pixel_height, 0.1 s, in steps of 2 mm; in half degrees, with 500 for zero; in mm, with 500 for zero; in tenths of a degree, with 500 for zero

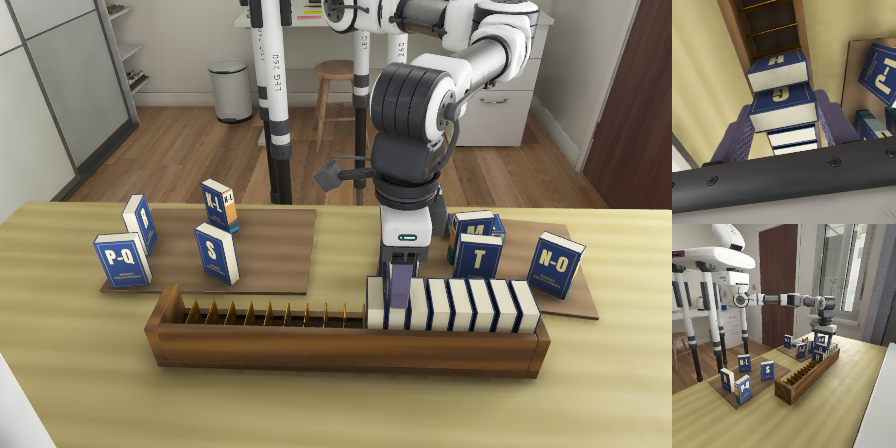R 68 385 415, 0 100 0, 5 0 100, 60. Base. Camera 1259, -1 59 81, 100 2 0

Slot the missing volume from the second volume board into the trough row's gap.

R395292425500500500493 B500500500
